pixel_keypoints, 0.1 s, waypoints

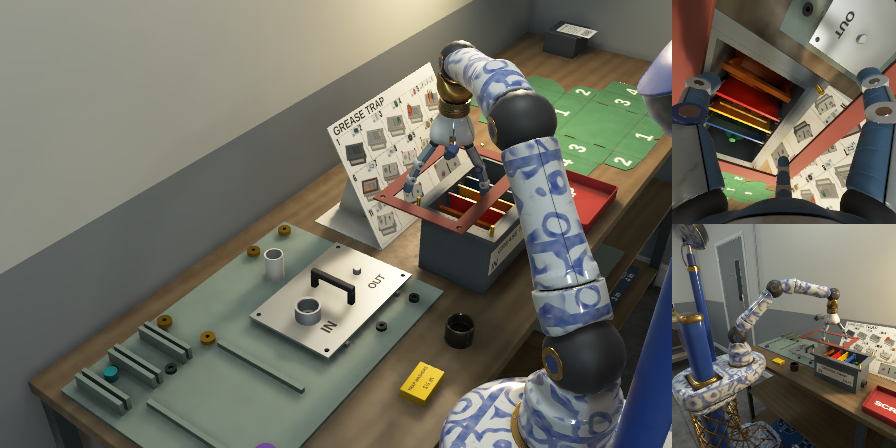R 225 -92 1537, 0 81 58, -80 -35 49, 142, tips 0 -81 145, 78 44 143, -77 43 143. Base. Camera 1057, -1 -81 -59

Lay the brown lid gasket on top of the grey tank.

R642333528670430528602393526t500485493i499507498m499509497 B500499500
